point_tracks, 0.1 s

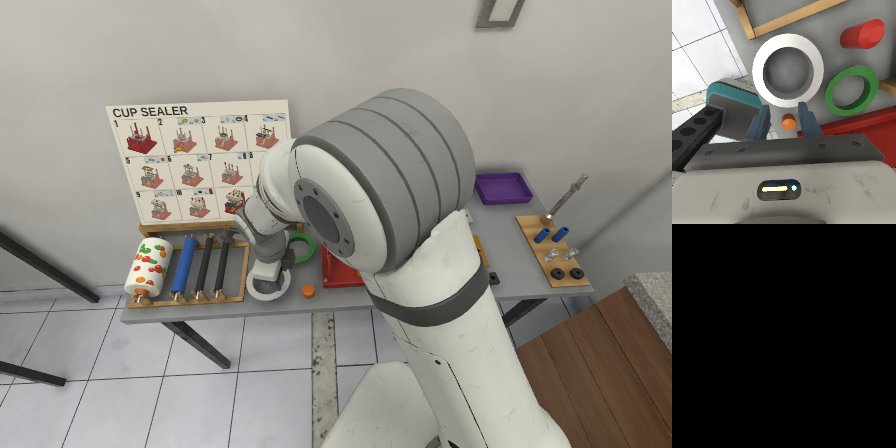R -133 123 723, 0 59 81, 17 -80 58, 40. Base. Head 36 53. Camera 736, 0 -60 -80
0: (269.5, 249.2, 0.625)
1: (274.7, 287.4, 0.705)
2: (281.7, 264.5, 0.740)
base: (0.000, 0.000, 0.000)
head: (0.633, 0.933)

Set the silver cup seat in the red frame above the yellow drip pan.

0: (256.2, 244.5, 0.638)
1: (262.1, 282.8, 0.718)
2: (270.2, 260.4, 0.753)
